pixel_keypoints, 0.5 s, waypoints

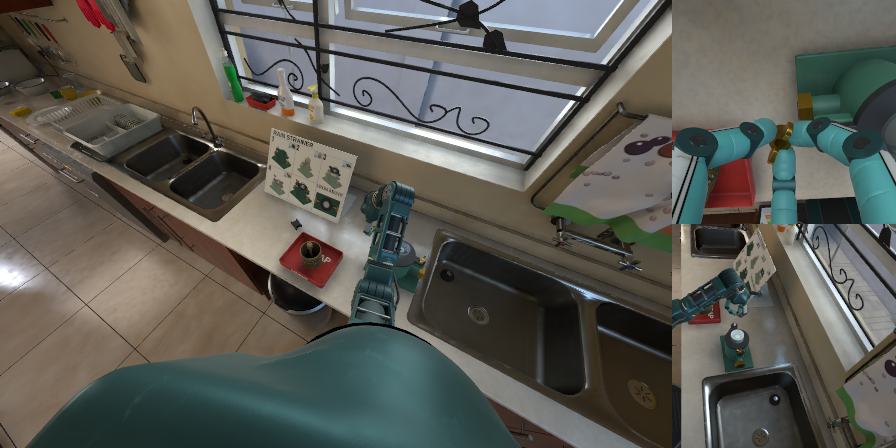R 128 16 794, 1 60 80, 44 72 -54, 11, tips 0 -15 152, 10 6 151, -13 7 152. Base. Camera 799, 0 -60 -80

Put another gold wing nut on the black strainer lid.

R553482444544513447547520454t500510495i494495496m510492494 B500500500
